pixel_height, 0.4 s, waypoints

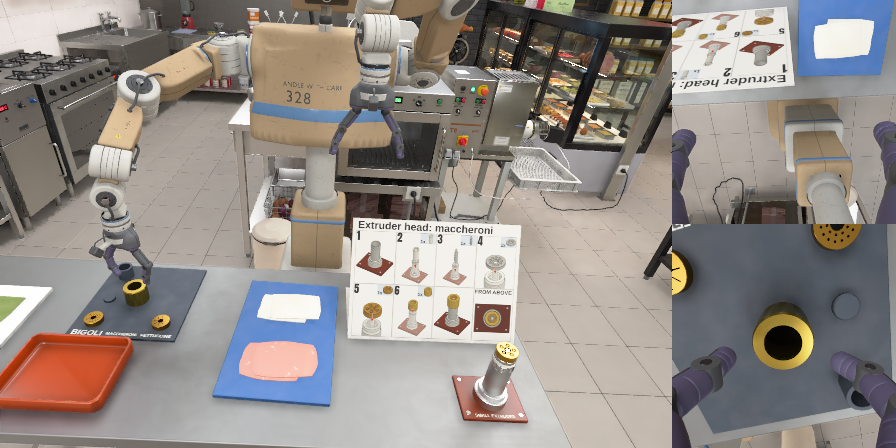R -480 678 797, 0 100 0, -95 0 30, 69, tips 0 -43 146, 0 42 146. L 87 330 841, 0 100 0, -100 0 3, 126, tips 0 75 146, 0 -74 147. Base. Camera 766, 3 53 85, 100 -6 0

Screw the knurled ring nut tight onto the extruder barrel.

R134287047499500501501t500500500i500500500 L366150436 B500500500
